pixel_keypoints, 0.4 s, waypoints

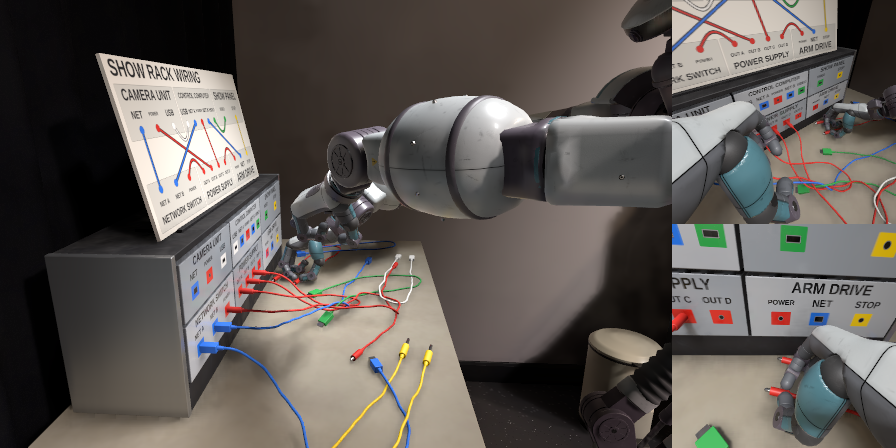R -104 154 1238, -18 97 -18, -92 -10 37, 0, tips 24 43 135, 28 68 137, 9 54 93. L -11 36 888, 21 74 64, 91 11 -41, 21, tips 24 -30 133, 25 -87 135, 9 -55 93. Base. Camera 1275, -1 -96 -26

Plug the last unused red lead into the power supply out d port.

R469519500465586499456583501t501507495i501492494m500500494 L479454501505529499483525502t500500500i500500500m500501500 B500500500
